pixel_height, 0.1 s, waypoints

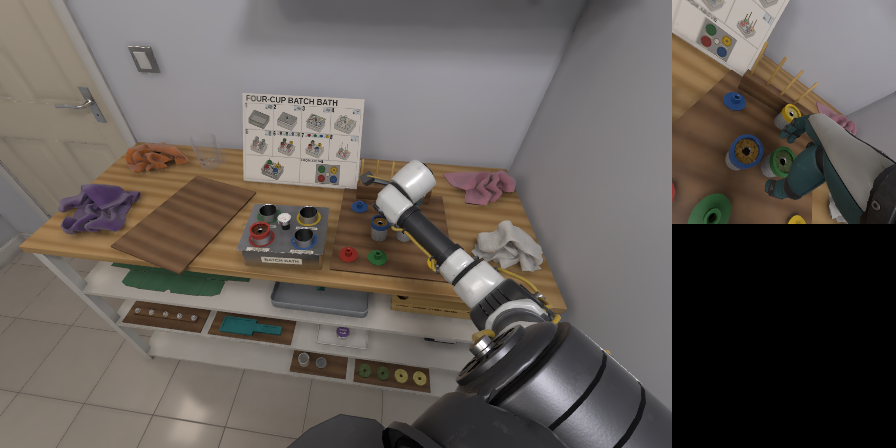R 174 590 630, 0 100 1, 26 0 96, 68, tips 15 6 124, 24 88 126, 6 88 125, -10 40 66, -21 39 59. Base. Head -37 45. Camera 695, 0 70 71, 100 0 0

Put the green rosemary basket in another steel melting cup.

R407214101499501500499t500501500i500501500m500500500r500500500l499500500 B500500500 E502501
